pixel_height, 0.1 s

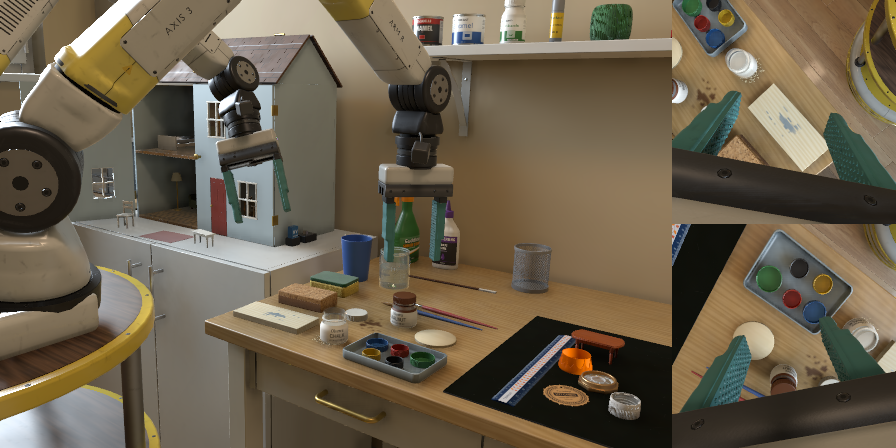R 129 257 970, 0 100 0, -99 0 -17, 66. L -133 219 1113, 24 90 -37, -97 25 -3, 80. Camera 439, 0 21 98, 100 -2 0

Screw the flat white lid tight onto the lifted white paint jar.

R397255164500465500500 L269224196480474494500
